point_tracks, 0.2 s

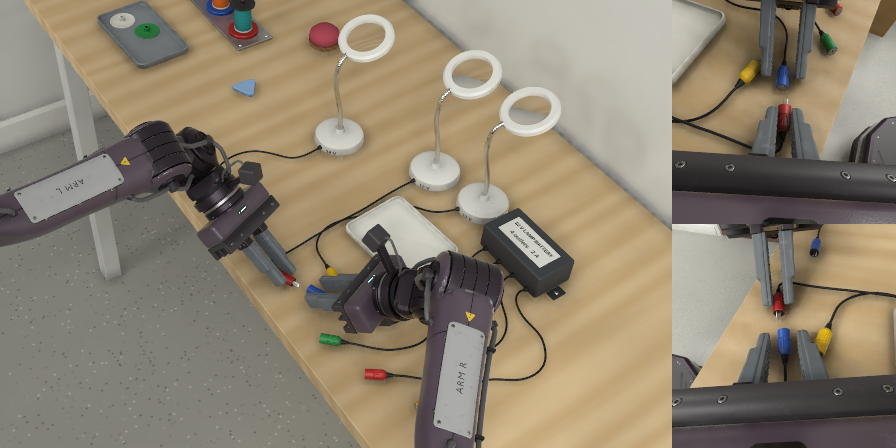R -19 94 1395, -72 3 70, 55 -60 58, 27. L -76 68 1415, 62 76 20, -55 60 -58, 13. Camera 1106, 4 -68 -74
0: (386.0, 292.6, 1.311)
1: (311.6, 301.5, 1.381)
2: (330.2, 280.1, 1.409)
10: (226.5, 206.1, 1.391)
11: (274.0, 278.6, 1.405)
12: (287.5, 264.0, 1.425)

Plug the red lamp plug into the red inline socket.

0: (386.9, 290.8, 1.308)
1: (312.3, 299.8, 1.378)
2: (330.9, 278.4, 1.406)
10: (226.7, 203.7, 1.388)
11: (277.0, 273.4, 1.407)
12: (285.2, 264.4, 1.419)
